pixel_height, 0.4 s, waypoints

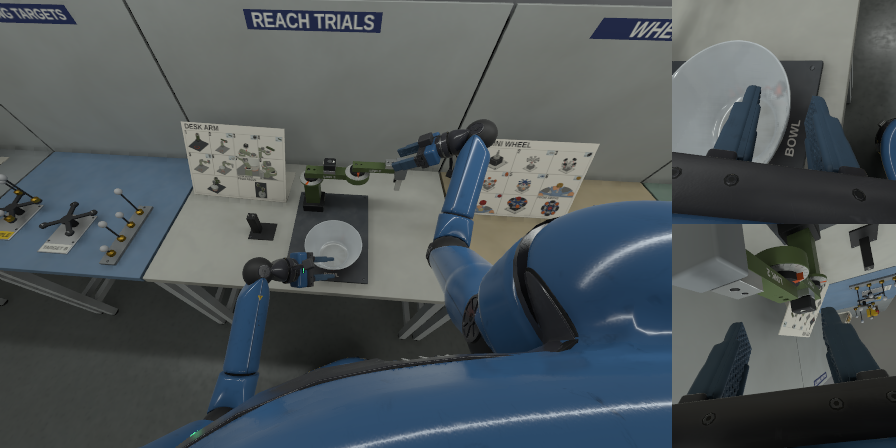R 200 510 612, -74 60 31, -38 0 -92, 62. L -22 691 326, 77 56 32, 3 46 -89, 40. Base. Camera 811, 0 82 58, 100 0 0

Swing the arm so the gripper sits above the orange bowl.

R398150303499468496500 L308279115457467483500 B500500500
